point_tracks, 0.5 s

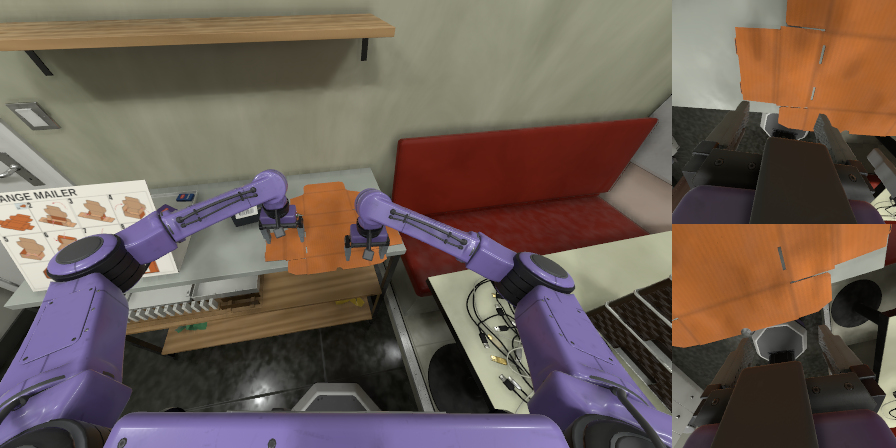R 88 94 690, 0 65 76, 100 -5 4, 94. L -160 43 710, 0 65 76, 100 -5 3, 94. Base. Camera 661, 0 -65 -76
0: (367.8, 228.8, 0.599)
1: (345.1, 254.4, 0.688)
2: (381.9, 252.4, 0.693)
10: (276.9, 210.3, 0.619)
11: (302.5, 235.7, 0.712)
12: (266.3, 237.5, 0.708)
base: (0.000, 0.000, 0.000)

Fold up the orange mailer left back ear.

0: (367.8, 228.8, 0.599)
1: (349.0, 254.1, 0.689)
2: (378.0, 252.6, 0.692)
10: (276.9, 210.3, 0.619)
11: (289.9, 236.3, 0.711)
12: (279.1, 236.8, 0.709)
